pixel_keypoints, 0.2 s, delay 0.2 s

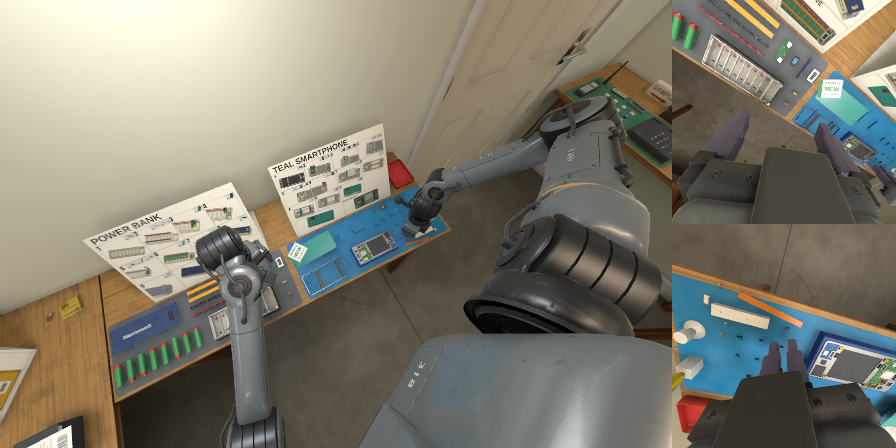R 269 30 925, 0 41 91, -59 74 -33, 13. L -219 130 665, 0 41 91, 62 -72 32, 94. Base. Head -52 66. Camera 901, 0 -41 -91

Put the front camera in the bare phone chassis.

R577493502572511497563513506 L402553500 B500500500
